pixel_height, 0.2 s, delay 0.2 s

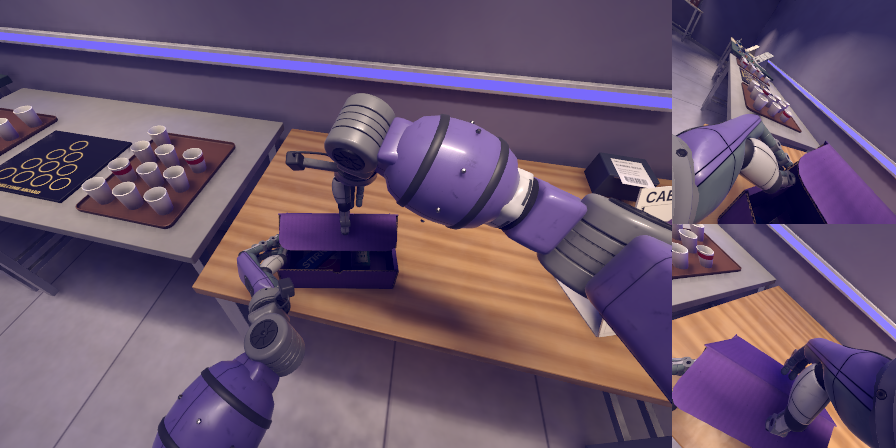R 17 402 370, 0 98 -19, 4 19 98, 63, tips 15 8 124, 21 86 125, 4 86 125, -12 86 121. L -117 469 356, 34 28 90, 94 0 -35, 2, tips 15 -33 125, 20 -50 125, 4 -51 124, -13 -50 120. Base. Head 0 49. Camera 589, 0 76 65, 100 0 0

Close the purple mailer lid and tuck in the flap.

R345219173501500500499t500499500i500500499m500500500 L268260118500501501526t500513499i500481501m500482501r500481501 B500500500 E500500
